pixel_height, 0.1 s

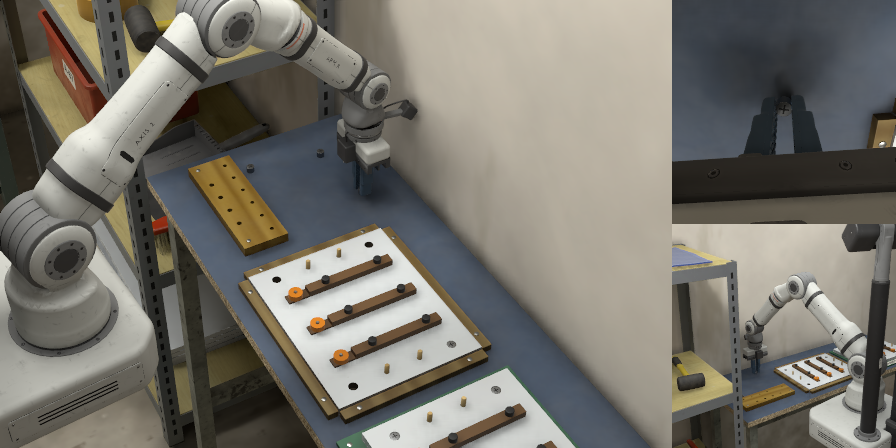R 50 1317 1556, 0 100 0, 48 0 -88, 13. Base. Camera 1344, 0 67 74, 100 0 0

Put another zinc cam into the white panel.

R361176059500499500487 B500500500
